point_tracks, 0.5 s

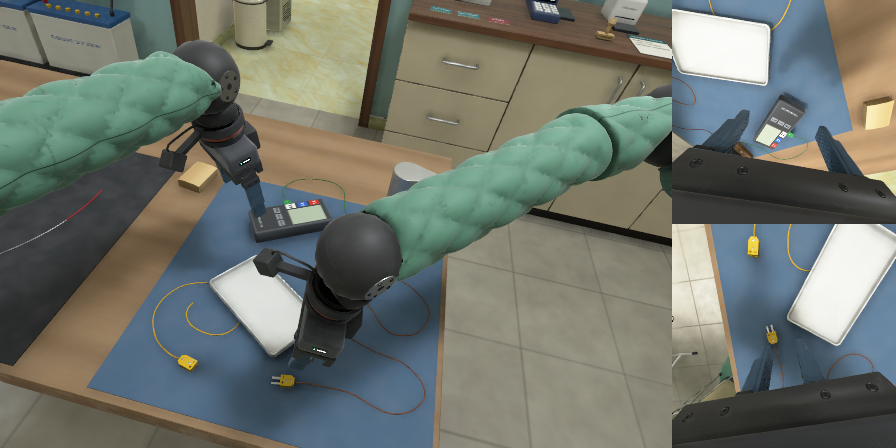R -48 168 573, -34 65 68, 10 -69 71, 32. L -152 -53 691, 6 62 79, -61 -60 51, 90. Camera 592, 11 -70 -70
0: (328.9, 300.3, 0.491)
1: (296.5, 364.6, 0.554)
2: (302.7, 330.1, 0.591)
10: (221.9, 132.7, 0.597)
11: (225.4, 172.2, 0.719)
12: (259.2, 209.9, 0.663)

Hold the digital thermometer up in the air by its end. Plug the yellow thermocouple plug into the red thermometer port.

0: (320.8, 321.1, 0.490)
1: (288.6, 384.6, 0.551)
2: (292.7, 348.4, 0.588)
10: (243.8, 145.1, 0.662)
11: (256.2, 178.2, 0.789)
12: (272.0, 218.2, 0.719)
